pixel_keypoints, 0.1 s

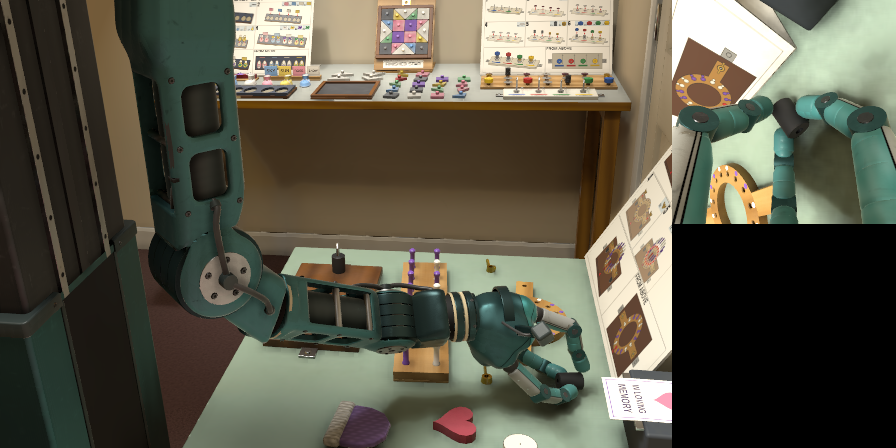R 288 188 961, 79 54 29, -61 75 27, 23, tips 0 -20 153, 18 10 153, -17 10 153. Base. Camera 595, -5 -92 -40

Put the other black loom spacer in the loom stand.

R658642497736702499720726495i496498499m503498499 B500500500
